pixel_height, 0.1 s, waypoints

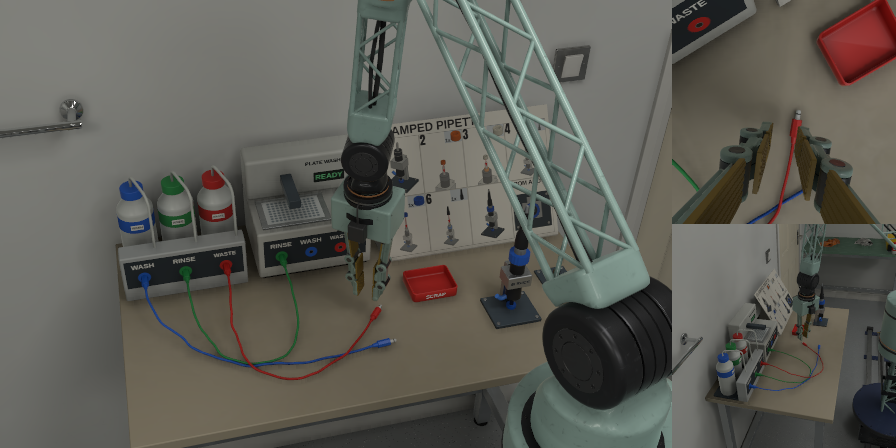R 65 1145 1315, 2 100 8, 91 1 -41, 29. Camera 1230, 0 60 80, 100 0 0

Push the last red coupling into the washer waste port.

R374291073500505499500
